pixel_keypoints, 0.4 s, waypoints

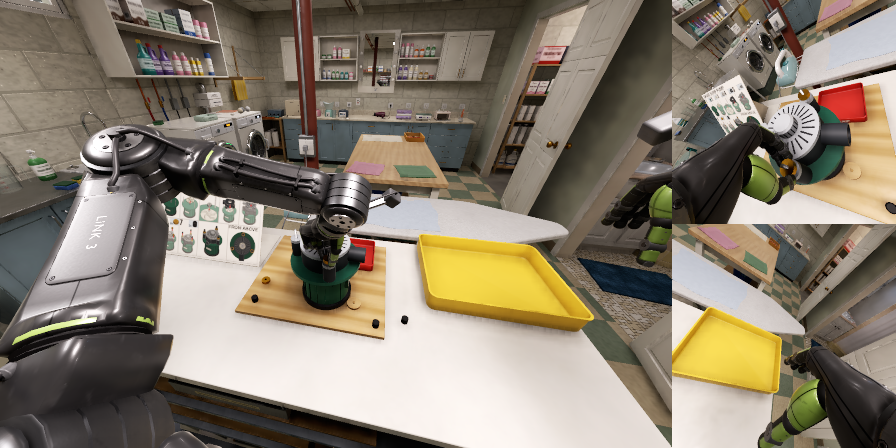R 470 21 360, 0 84 54, 50 -47 73, 96, tips 15 -12 123, 21 106 124, 4 106 125, -13 107 122, -28 104 102. L -17 76 514, 1 84 54, 45 48 -75, 16, tips 14 -31 124, 23 -63 125, 6 -61 125, -10 -43 56, -22 -42 51. Base. Camera 1423, 0 -84 -55

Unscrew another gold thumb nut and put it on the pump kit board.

R851408500 L491478499496547523487545478t504479492i499511497m499509496r500501500l501501501 B500500500
